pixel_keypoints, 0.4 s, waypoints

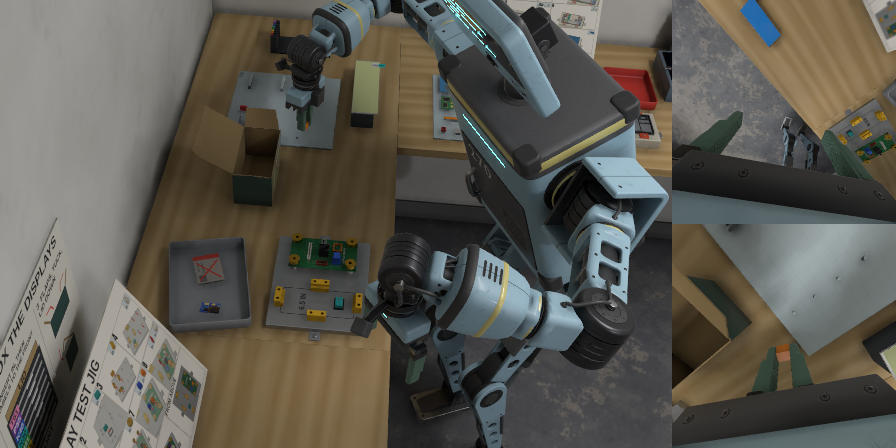R -80 -254 2133, -6 70 72, 49 -60 63, 17. L 90 205 1388, -5 70 71, -53 -62 58, 110. Base. Camera 1430, 5 -70 -71

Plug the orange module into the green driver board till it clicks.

R476346450473409453476401449 L561616500 B500500500
